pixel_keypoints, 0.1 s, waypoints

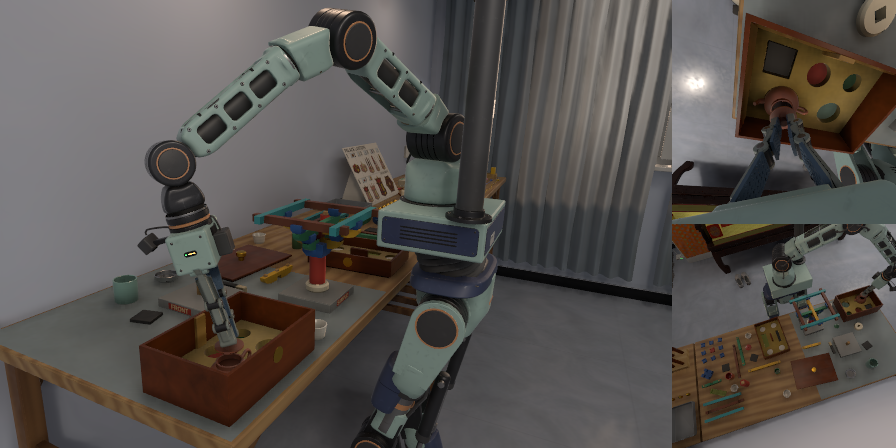R -177 173 756, 23 93 27, -8 -26 96, 12. Base. Camera 1273, 3 -97 -25

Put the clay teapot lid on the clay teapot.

R369576507390678515392669499 B500500500
